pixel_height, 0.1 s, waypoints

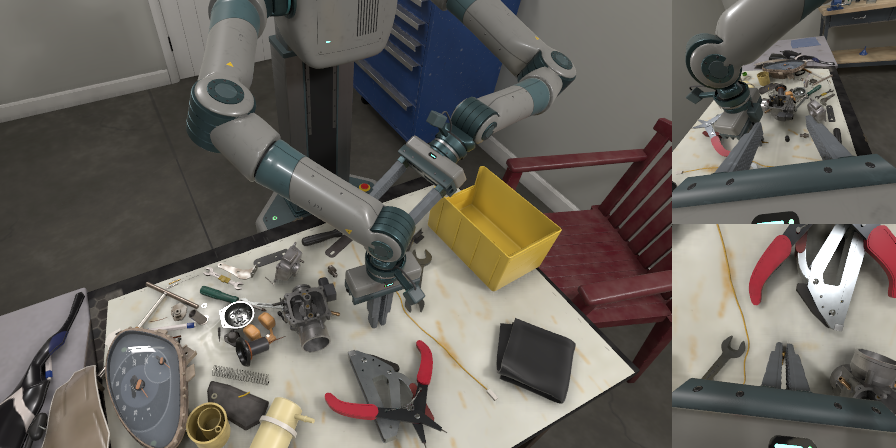R 88 803 479, 0 100 0, -94 0 -35, 7. L 92 641 603, -68 52 -51, -60 -1 80, 80. Camera 815, 0 74 68, 100 -1 0

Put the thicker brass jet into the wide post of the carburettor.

R379299082500500500493 L380218174499501500500
